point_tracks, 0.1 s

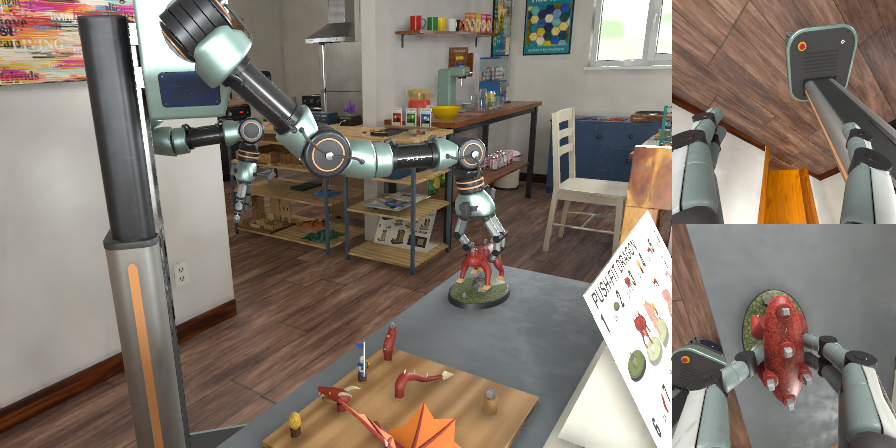R 333 64 1232, 24 93 28, 72 2 -69, 37, tips 0 -28 145, 12 26 147, -12 27 147. L -275 -35 1542, -19 96 22, 8 24 -97, 126, tips 0 75 145, 12 -74 147, -12 -74 147. Base. Camera 1323, -3 -96 -29
0: (472.6, 201.5, 1.198)
1: (470.4, 250.5, 1.251)
2: (493.3, 251.9, 1.212)
3: (0.000, -0.028, 0.145)
4: (0.012, 0.026, 0.147)
5: (-0.012, 0.027, 0.147)
10: (245.0, 169.4, 1.516)
11: (235.9, 216.5, 1.472)
12: (240.9, 205.3, 1.613)
13: (0.000, 0.075, 0.145)
14: (0.012, -0.074, 0.147)
15: (-0.012, -0.074, 0.147)
base: (0.000, 0.000, 0.000)

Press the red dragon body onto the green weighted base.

0: (472.7, 201.1, 1.198)
1: (473.4, 250.2, 1.246)
2: (490.4, 251.2, 1.217)
3: (0.000, -0.001, 0.134)
4: (0.012, 0.006, 0.140)
5: (-0.012, 0.006, 0.140)
10: (244.8, 169.4, 1.516)
11: (235.8, 216.5, 1.472)
12: (240.8, 205.3, 1.613)
